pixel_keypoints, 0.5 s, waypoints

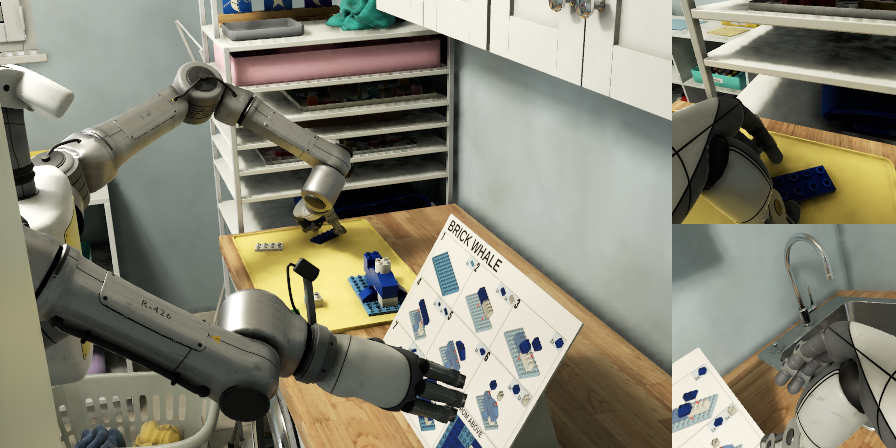R 111 183 1040, 55 29 78, 76 21 -61, 49, tips 13 18 134, 25 83 135, 7 84 136, -11 84 131. L -19 11 2089, 41 59 69, 76 21 -62, 25, tips 15 -22 122, 17 -80 123, 7 -47 80, -11 -43 72. Base. Camera 796, -4 -93 -36

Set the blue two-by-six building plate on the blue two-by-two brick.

R540704500569716499615742501t500500500i500500500m500500499r500501500 L470468504498516505486512502t500500500i500500500m499500500r500500500 B500500500
